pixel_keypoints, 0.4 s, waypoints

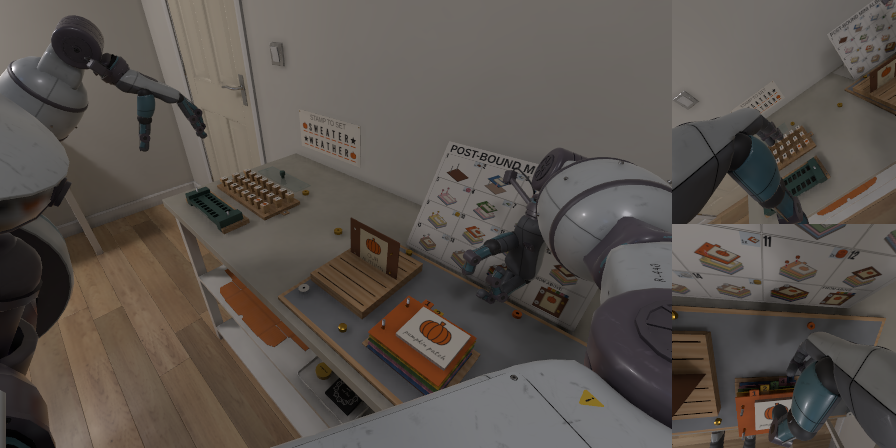R 266 119 639, -84 54 0, 49 77 41, 32, tips 23 21 140, 24 92 136, 9 54 93. L -415 -220 842, 3 83 55, -76 38 -53, 119, tips 21 14 152, 30 -130 154, 6 -130 154. Base. Camera 1353, -3 -83 -55

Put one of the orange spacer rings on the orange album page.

R686533515641588509645601510t501513493i501491499m500500500 L323296500 B500500500
